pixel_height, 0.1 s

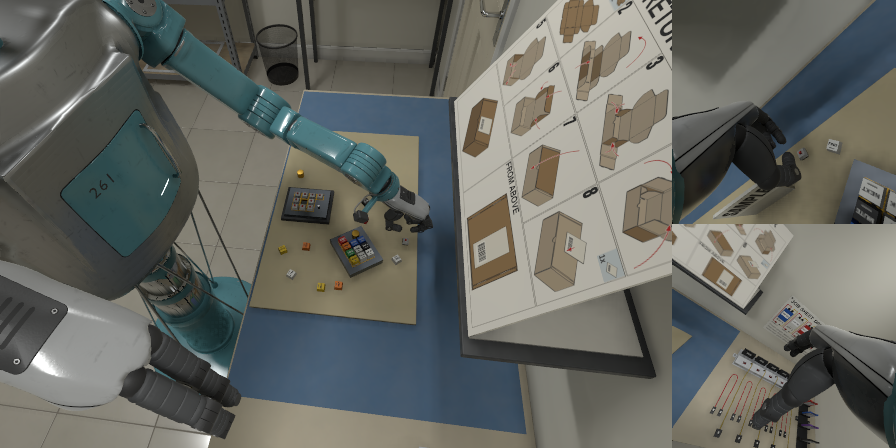R -141 289 69, 0 100 0, 95 0 -32, 96, tips 15 -12 123, 21 106 124, 4 106 125. L 137 765 496, 0 100 0, -100 0 8, 9, tips 17 -28 106, 18 -60 108, 7 -44 74. Base. Camera 818, -3 83 56, 100 3 0

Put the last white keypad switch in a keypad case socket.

R148375529 L407232045500500500496t500497500i500504500m500500500
